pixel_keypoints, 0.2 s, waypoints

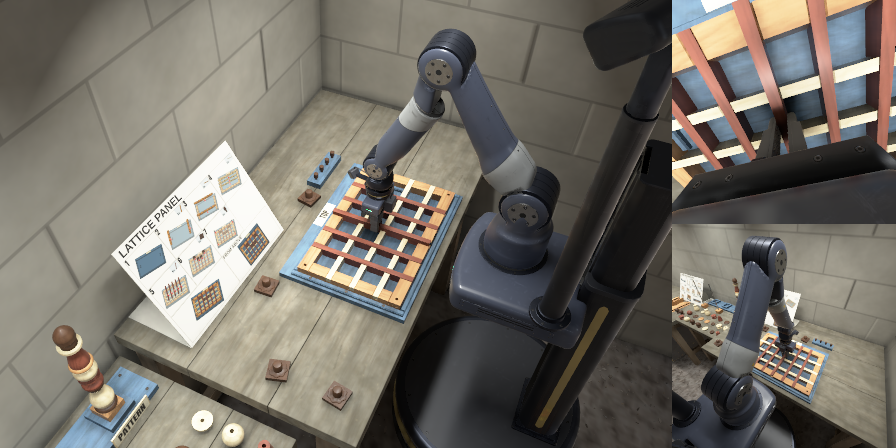R 109 2 1606, 0 68 73, 43 -66 61, 13. Base. Camera 1227, -1 -68 -73

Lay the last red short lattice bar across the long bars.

R541454502538505505540497500
